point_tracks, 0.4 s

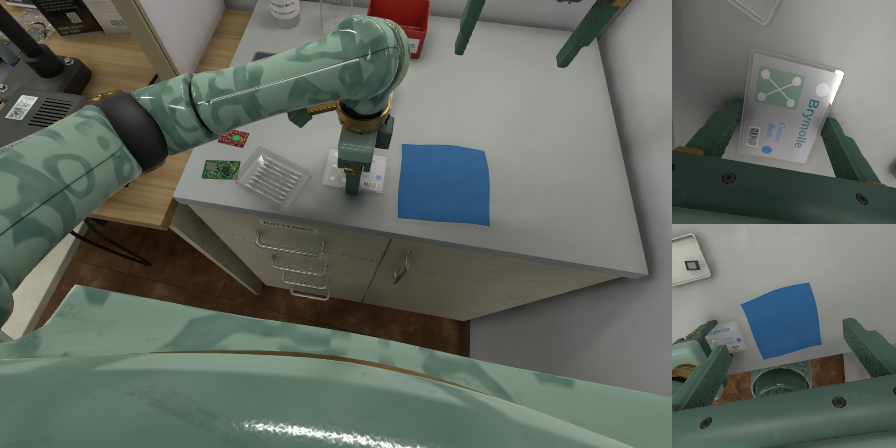R 210 -209 367, 0 39 92, 98 16 -7, 110. L 34 -98 530, 0 39 92, 17 -91 39, 78. Camera 461, 0 -39 -92
0: (590.0, -87.4, 0.256)
1: (457.6, 39.4, 0.371)
2: (570.5, 52.9, 0.362)
10: (360.5, 115.9, 0.420)
11: (359.3, 142.5, 0.549)
12: (350.8, 190.8, 0.511)

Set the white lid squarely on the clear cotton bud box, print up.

0: (589.9, -87.2, 0.257)
1: (457.7, 39.4, 0.372)
2: (570.4, 52.9, 0.363)
10: (360.6, 112.8, 0.416)
11: (358.6, 143.3, 0.543)
12: (351.0, 186.0, 0.509)
